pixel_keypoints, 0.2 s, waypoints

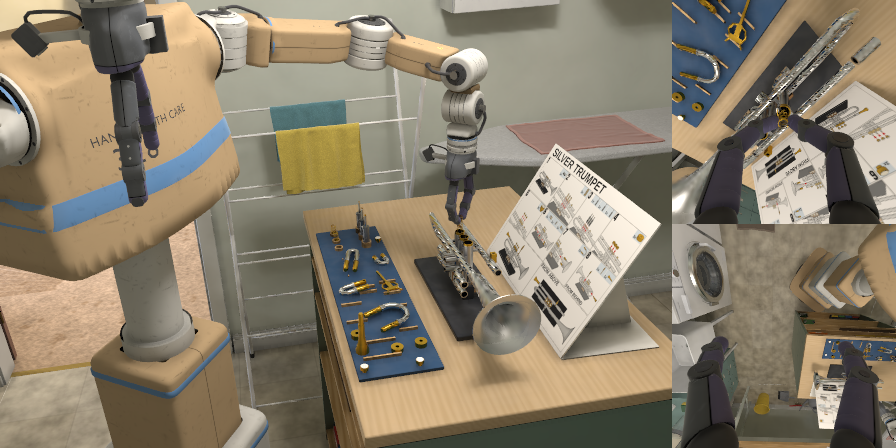R -187 -62 635, 6 89 44, -17 -43 89, 126, tips 0 -74 146, 0 74 147. L 260 -17 1363, 6 89 45, 59 -40 71, 8, tips 0 12 145, 0 -13 146. Base. Camera 784, -6 -89 -44

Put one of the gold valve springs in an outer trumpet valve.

R284217500302447500315370500 L623412504624488501619494505t500492497i500512495 B500500500
